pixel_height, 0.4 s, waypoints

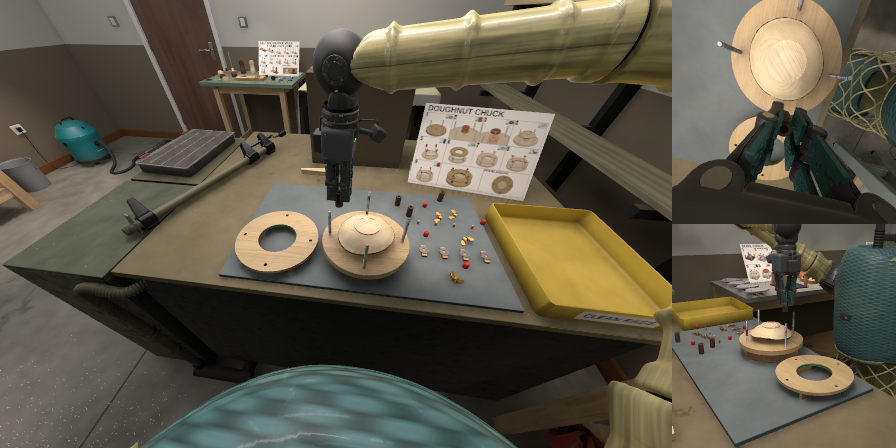R 8 291 415, 0 100 0, -19 0 -98, 13. Camera 516, 0 69 73, 100 0 0

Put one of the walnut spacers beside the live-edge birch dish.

R317191210501495500496
